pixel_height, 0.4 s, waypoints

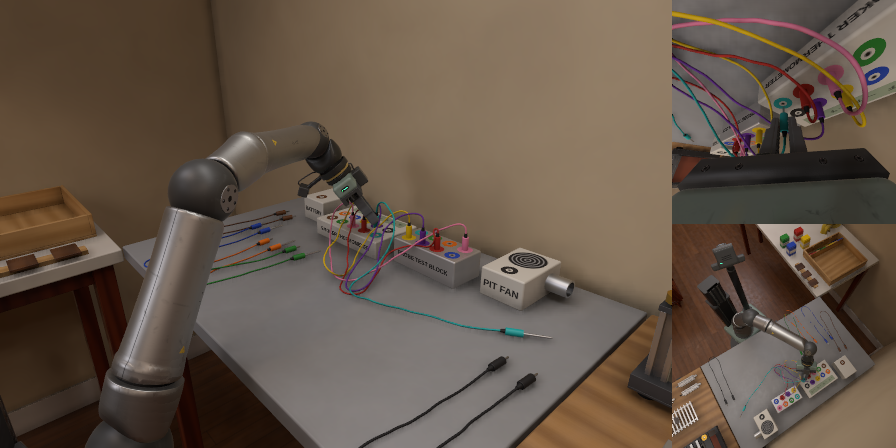R 70 378 989, 58 81 1, -2 0 100, 12. Base. Camera 469, -1 37 93, 100 3 0

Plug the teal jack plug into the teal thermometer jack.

R371217088500500500489 B500500500
